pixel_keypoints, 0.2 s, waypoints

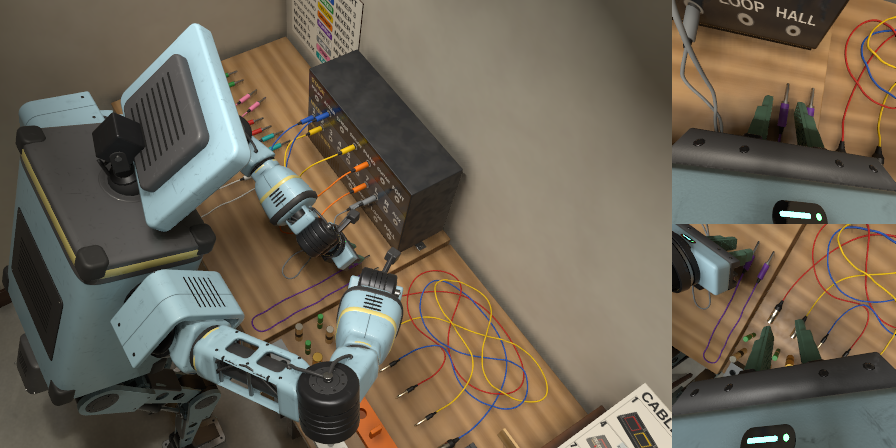R 83 163 1498, 3 19 98, 97 22 -7, 30. L 49 74 1699, 45 21 87, 50 75 -43, 30. Base. Camera 1519, 5 -54 -84

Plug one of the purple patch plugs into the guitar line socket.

R538600500526604500545611500 L497531506524554505514533505 B500500500
